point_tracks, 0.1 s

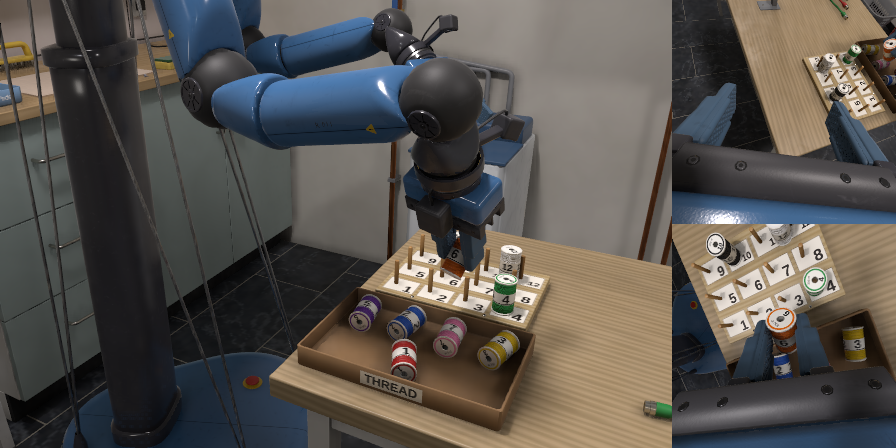R 146 31 731, 22 65 73, 74 37 -56, 27. L 205 -171 1008, 48 77 -42, -81 21 -55, 94. Base. Camera 1226, 0 -92 -40
0: (450.0, 178.1, 0.643)
1: (442.6, 241.8, 0.744)
2: (476.3, 257.5, 0.718)
10: (421.4, 68.4, 1.058)
11: (435.7, 122.0, 0.977)
12: (485.0, 113.8, 1.039)
base: (0.000, 0.000, 0.000)

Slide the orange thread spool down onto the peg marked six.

0: (440.7, 179.2, 0.653)
1: (449.3, 235.4, 0.753)
2: (464.0, 241.3, 0.742)
10: (421.4, 68.5, 1.058)
11: (435.8, 122.1, 0.977)
12: (485.0, 113.9, 1.039)
